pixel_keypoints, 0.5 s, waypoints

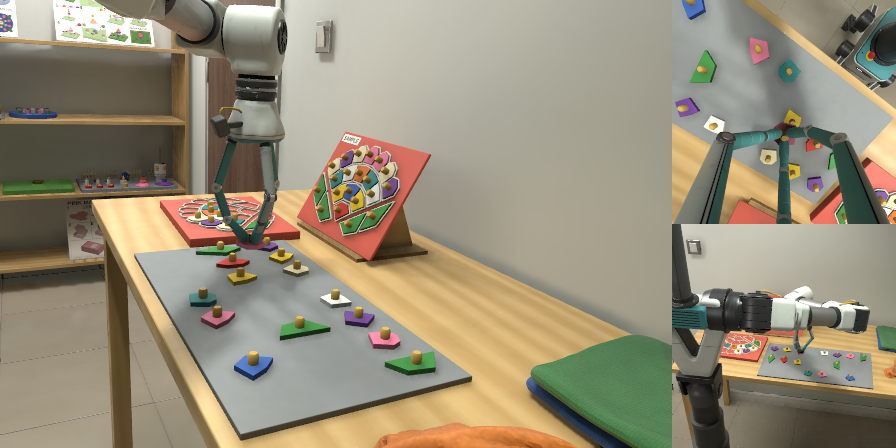R -128 16 890, -7 96 27, -54 -26 80, 8, tips 0 -9 199, 9 5 199, -9 6 199. Base. Camera 1125, 6 -96 -26

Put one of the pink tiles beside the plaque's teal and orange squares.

R395382604393490603396486598t500512496i487492494m514490493 B500500500
